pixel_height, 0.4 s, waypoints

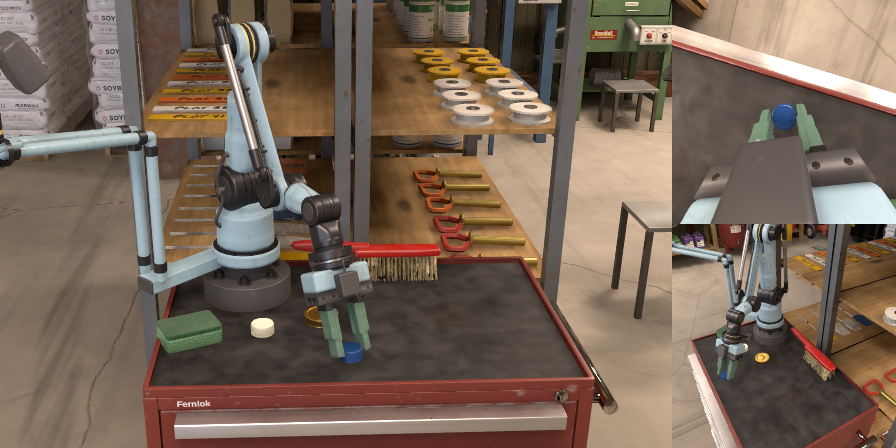R 23 679 1196, 21 91 -35, -87 1 -50, 35. Camera 721, 0 37 93, 100 0 0

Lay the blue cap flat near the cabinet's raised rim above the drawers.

R347360020500503501465
